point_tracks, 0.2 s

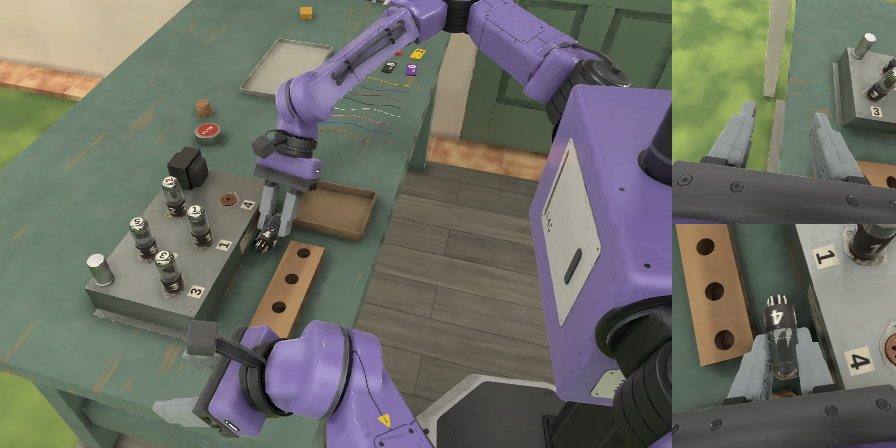R -102 1 908, -26 94 23, -92 -31 23, 27. L -164 174 590, -78 22 59, 30 -69 66, 54. Camera 697, 0 -69 -72
0: (291.2, 154.0, 0.880)
1: (286.7, 228.2, 0.903)
2: (261.3, 219.4, 0.914)
10: (261.2, 377.3, 0.520)
11: (199.5, 354.7, 0.615)
12: (166.5, 414.9, 0.566)

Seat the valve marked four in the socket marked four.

0: (287.6, 141.1, 0.861)
1: (275.4, 213.4, 0.895)
2: (263.9, 209.8, 0.896)
10: (261.3, 377.2, 0.520)
11: (199.6, 354.7, 0.615)
12: (166.7, 414.8, 0.566)
